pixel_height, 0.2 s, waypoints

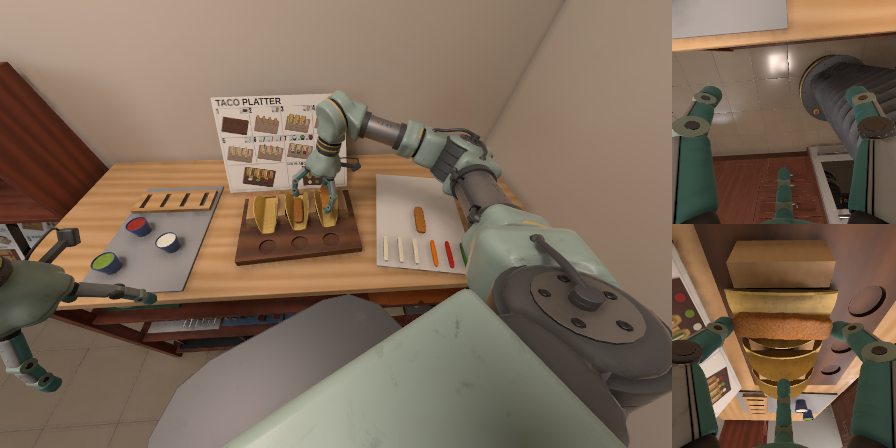R -59 458 490, -26 97 -4, -36 -13 -92, 108, tips 0 -68 147, 53 34 147, -47 27 147. L -399 385 109, 0 100 0, 88 0 48, 142, tips 0 82 147, 71 -41 147, -71 -41 147. Base. Head -29 50. Camera 554, 0 77 64, 100 0 0

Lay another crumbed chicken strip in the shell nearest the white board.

R315197083500500500485t500504501i496495501m500500500 L091321168 B501500500
